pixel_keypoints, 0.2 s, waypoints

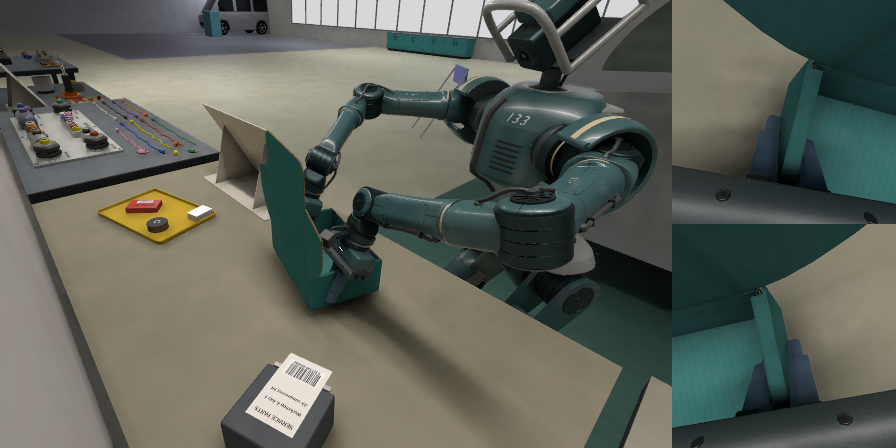R -121 28 938, -41 86 30, -43 -47 77, 9. L -13 145 751, -40 87 29, -47 -47 75, 10. Base. Camera 554, 3 -86 -51

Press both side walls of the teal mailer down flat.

R460461481445527482442521475 L514537499489609487496619495
